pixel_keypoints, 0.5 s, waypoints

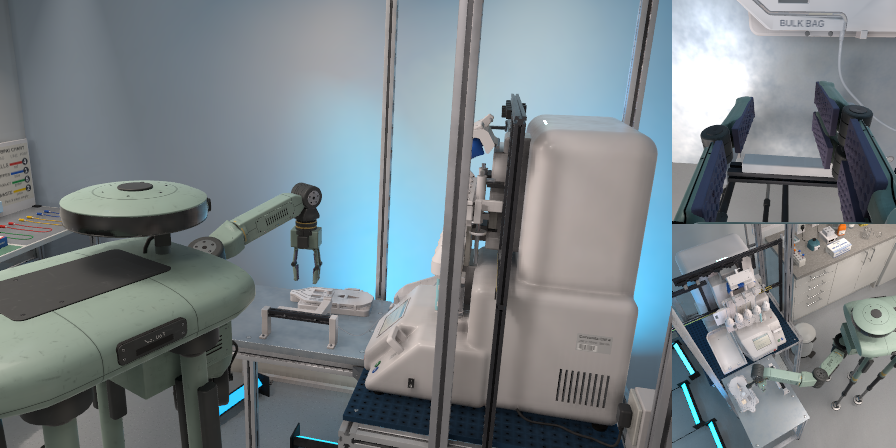R -89 154 1758, -1 96 28, 98 7 -18, 48. Base. Camera 785, 2 -96 -28

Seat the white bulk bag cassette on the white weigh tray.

R470518500459573500481576500 B610503500
